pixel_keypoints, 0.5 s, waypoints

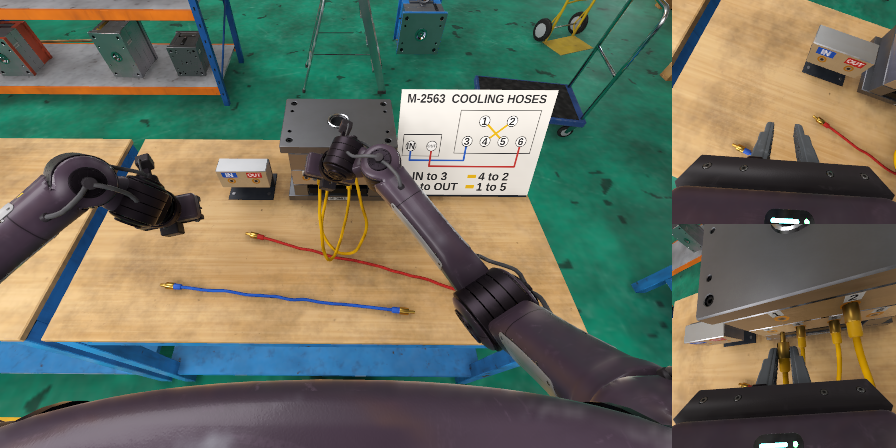R -38 -119 775, -26 2 96, 95 17 25, 17. L -332 -12 679, -13 11 99, 97 -21 15, 28. Base. Head 0 56. Camera 1569, 0 -55 -83

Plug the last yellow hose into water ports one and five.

R497414502481426504489429499 L329477499 B500500500
